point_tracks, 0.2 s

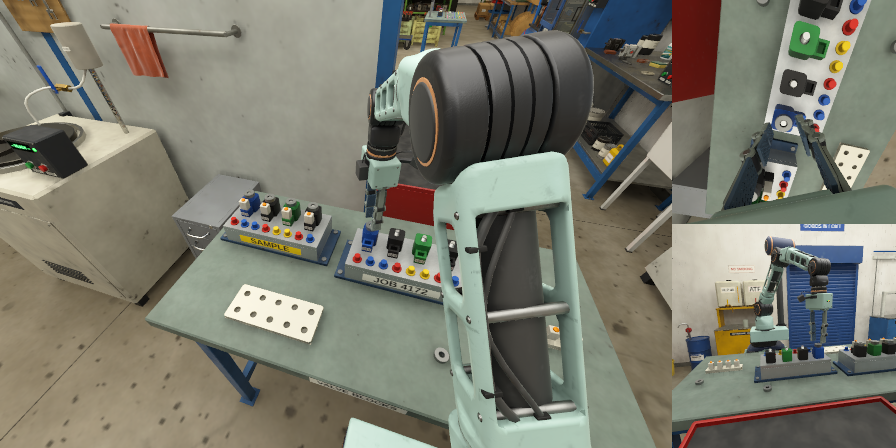R 97 -19 709, 0 73 68, 21 67 -71, 41. Base. Head 17 44. Camera 639, 0 -72 -69
0: (377.0, 176.9, 0.627)
1: (368.7, 208.3, 0.731)
2: (375.8, 223.5, 0.687)
base: (0.000, 0.000, 0.000)
head: (0.292, 0.763)

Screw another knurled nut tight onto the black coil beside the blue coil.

0: (383.8, 167.5, 0.613)
1: (372.9, 200.3, 0.718)
2: (383.7, 216.7, 0.671)
